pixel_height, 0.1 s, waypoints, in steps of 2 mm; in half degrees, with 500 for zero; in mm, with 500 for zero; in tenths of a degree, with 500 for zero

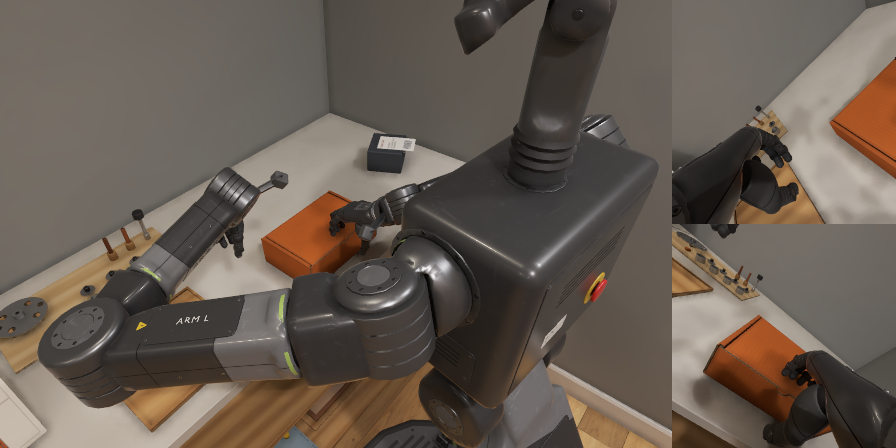R -3 735 808, -16 98 14, -74 -21 64, 73, tips 15 4 125, 21 91 125, 4 93 124, -13 90 122, -27 89 109. L -241 622 680, 0 100 0, 62 0 -78, 29, tips 15 -25 124, 24 -69 126, 6 -69 125, -10 -40 66, -22 -39 60. Base. Camera 1639, -3 64 76, 100 5 0

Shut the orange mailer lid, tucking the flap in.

R347227472500500500498t500500500i500498500m500498501r500500500l500500500 L232245509500500500501t500500500i501500500m500500500r500500501l500501500 B500499500
